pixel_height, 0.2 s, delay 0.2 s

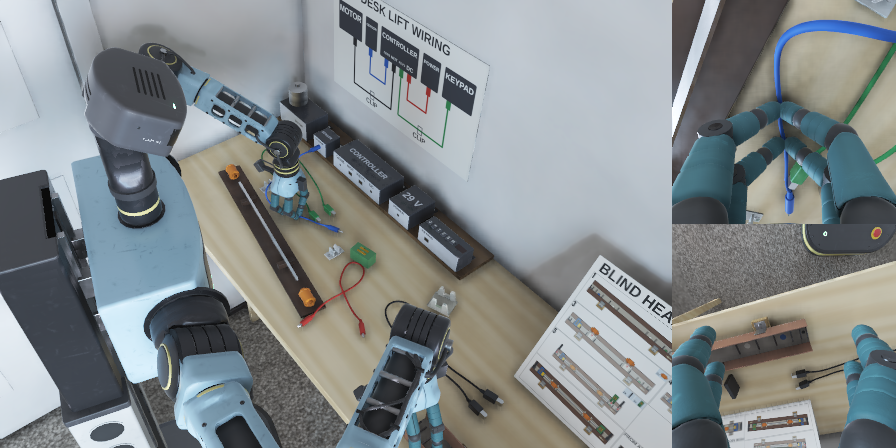R 111 949 496, 0 100 0, -37 0 93, 112, tips 19 -66 131, 19 66 131, -19 66 131, -19 -66 131. L -112 1127 1127, 2 100 0, 51 -1 86, 0, tips 19 2 130, 19 -9 131, -19 -6 131, -19 8 131. Base. Camera 1142, 0 72 69, 100 0 0

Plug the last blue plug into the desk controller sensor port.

R407412193i500500500m500500500r500500500 L289212008500500502500t500477484i500535475m500536474r500463473 B500500500
